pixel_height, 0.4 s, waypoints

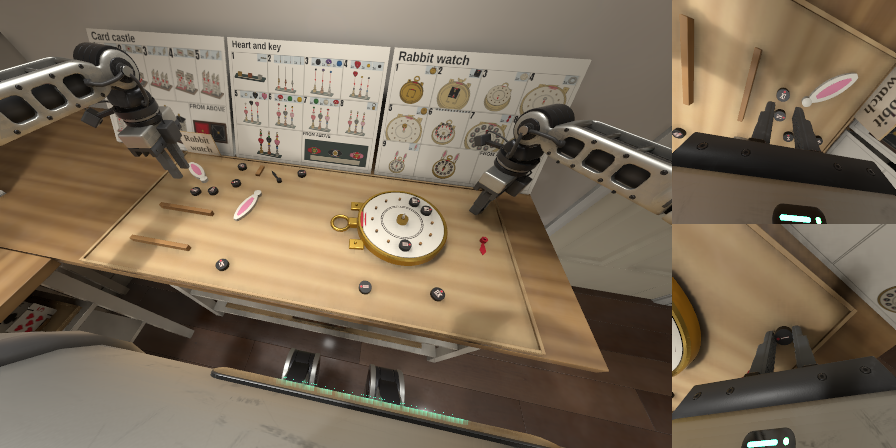R 354 415 366, 0 100 0, 81 0 59, 24. L -375 349 428, 0 100 0, 4 0 100, 26. Base. Head 10 53. Camera 439, 0 80 60, 100 0 0

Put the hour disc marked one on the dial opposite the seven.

R480201041500494500476 B500500500
